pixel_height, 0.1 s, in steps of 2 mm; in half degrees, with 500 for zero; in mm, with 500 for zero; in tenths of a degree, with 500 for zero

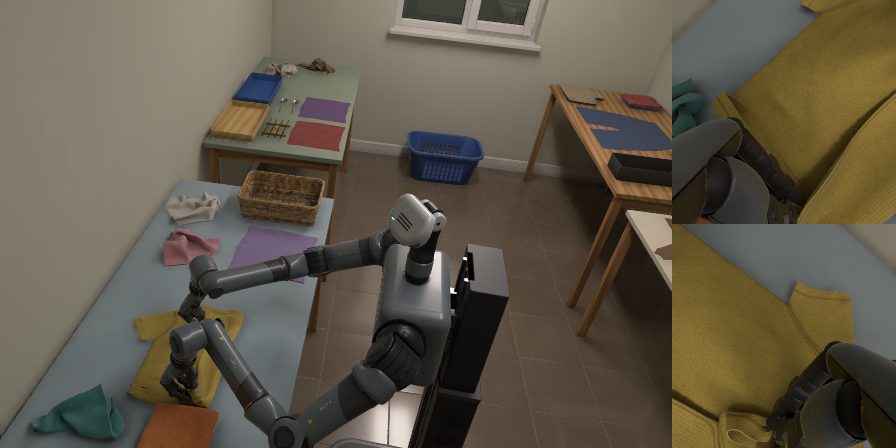R -308 1264 1210, 42 90 -6, -89 43 15, 0, tips 14 45 123, 24 49 124, 6 56 126, -13 48 121. L -289 1257 968, 42 91 -5, 89 -42 -15, 0, tips 16 -37 124, 24 -49 125, 6 -50 124, -13 -47 121. Base. Camera 2098, 5 57 82, 100 -9 0

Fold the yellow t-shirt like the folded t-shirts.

R200326417500500499500t507527486i499486493m500488494r500500500 L189388420500500499500t505469485i498518491m500509495r500499500 B500500500
